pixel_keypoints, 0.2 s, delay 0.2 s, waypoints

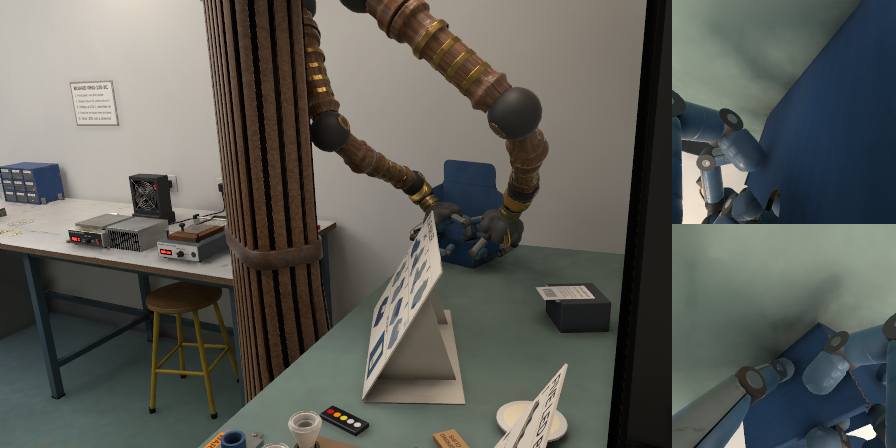R 459 97 1771, -18 70 69, -59 -64 50, 19, tips 0 0 178, 34 0 132, 0 40 121, -116 2 176. L 403 87 1781, 55 77 -30, -15 45 88, 15, tips 0 0 179, 34 0 131, 0 -34 132, -34 0 132. Base. Camera 629, -5 -96 -27

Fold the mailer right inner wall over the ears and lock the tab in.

R663514505652560505646553501t500500500i499500500m500495510r500500500 L606496501628543499631538503t500499500i499500500m500500500r500500500 B500500500
